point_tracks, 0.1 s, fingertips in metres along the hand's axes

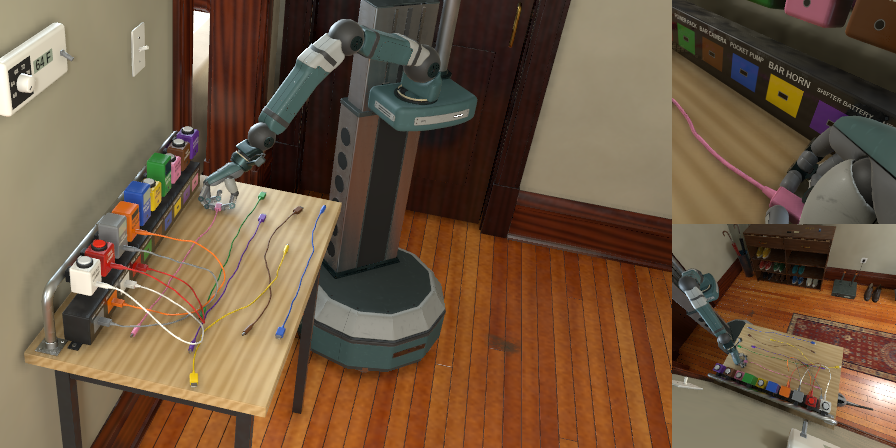R -321 -34 2203, -5 99 12, -99 -2 -17, 6, tips 18 31 106, 18 60 107, 6 44 66. Base. Camera 1216, 11 -83 -55
0: (218.0, 166.4, 2.189)
1: (221.5, 210.8, 2.205)
2: (211.9, 210.5, 2.201)
3 thumb: (0.018, 0.031, 0.106)
4 index: (0.018, 0.060, 0.107)
5 middle: (0.006, 0.044, 0.066)
base: (0.000, 0.000, 0.000)

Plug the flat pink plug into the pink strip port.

0: (215.6, 167.3, 2.167)
1: (221.0, 210.0, 2.208)
2: (212.0, 210.7, 2.200)
4 index: (0.018, 0.059, 0.107)
5 middle: (0.006, 0.044, 0.069)
